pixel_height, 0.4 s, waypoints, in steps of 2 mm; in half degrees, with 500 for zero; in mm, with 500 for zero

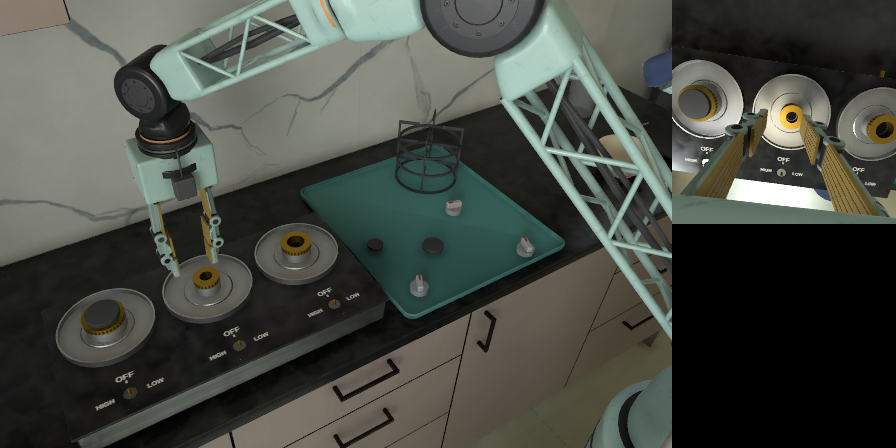R -266 710 748, -2 100 0, 87 2 50, 58. Camera 1737, 0 65 76, 100 1 0

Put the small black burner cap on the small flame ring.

R266228511500500498500
